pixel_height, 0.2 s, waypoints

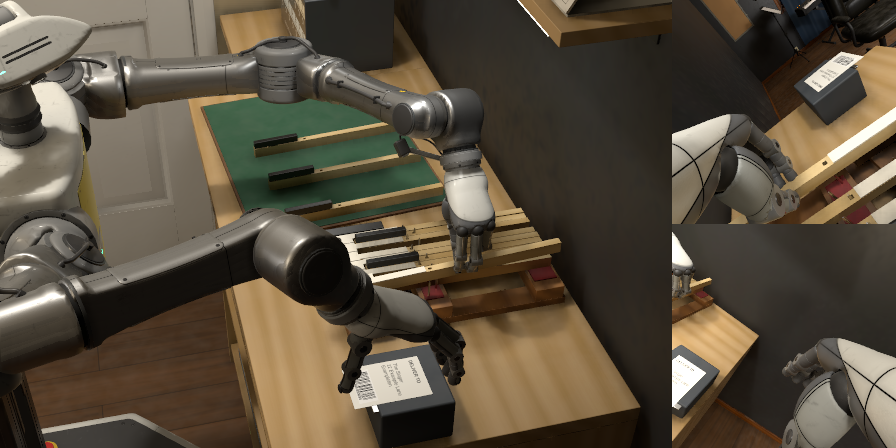R 62 865 806, 0 100 0, 97 0 23, 104, tips 9 -10 133, 25 112 135, 7 113 135, -11 113 131. L 190 1044 1208, 3 100 -3, -22 3 97, 7, tips 16 -38 134, 25 -62 136, 7 -61 135, -11 -47 60. Base. Camera 1152, -1 63 78, 100 1 0

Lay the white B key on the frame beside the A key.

R395368287500500500500 L460265096500501500493t500484494i499508497m499507497r500500500 B500500500
